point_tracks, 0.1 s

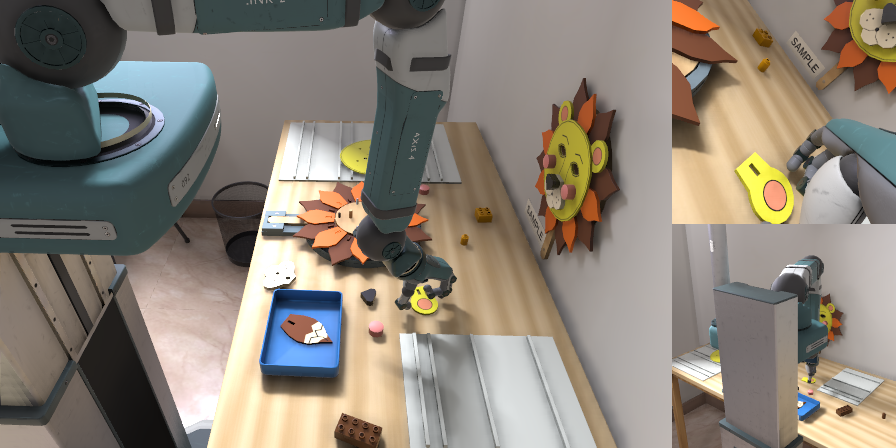R 166 146 913, -1 79 62, 92 -24 31, 38, tips 15 11 114, 15 83 114, 6 43 74. Base. Camera 695, 0 -78 -62
0: (431.4, 252.8, 0.839)
1: (409.8, 304.9, 0.904)
2: (436.3, 296.2, 0.922)
3: (0.015, 0.011, 0.114)
4: (0.015, 0.083, 0.114)
5: (0.006, 0.043, 0.074)
base: (0.000, 0.000, 0.000)

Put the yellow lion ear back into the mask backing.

0: (431.3, 256.0, 0.844)
1: (409.8, 307.7, 0.909)
2: (436.2, 298.8, 0.928)
3: (0.015, 0.010, 0.114)
